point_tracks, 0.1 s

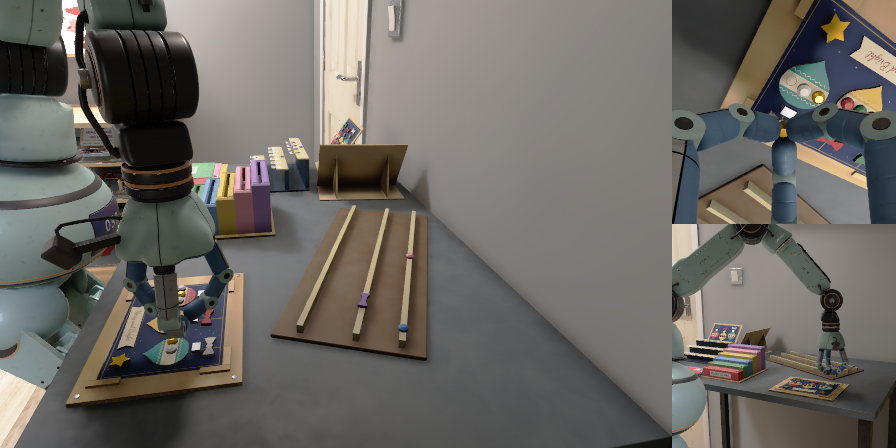R -167 107 451, -2 92 40, -21 -39 90, 6, tips 0 -11 133, 9 5 133, -10 6 132. Base. Camera 336, 2 -92 -40
0: (164.9, 219.4, 0.403)
1: (179.4, 328.8, 0.439)
2: (182.3, 314.2, 0.462)
3: (0.000, -0.011, 0.133)
4: (0.009, 0.005, 0.133)
5: (-0.010, 0.006, 0.132)
base: (0.000, 0.000, 0.000)

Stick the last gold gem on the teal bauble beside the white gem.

0: (145.6, 229.2, 0.397)
1: (162.3, 337.4, 0.436)
2: (165.4, 325.6, 0.454)
3: (0.000, -0.007, 0.129)
4: (0.005, 0.002, 0.129)
5: (-0.005, 0.003, 0.128)
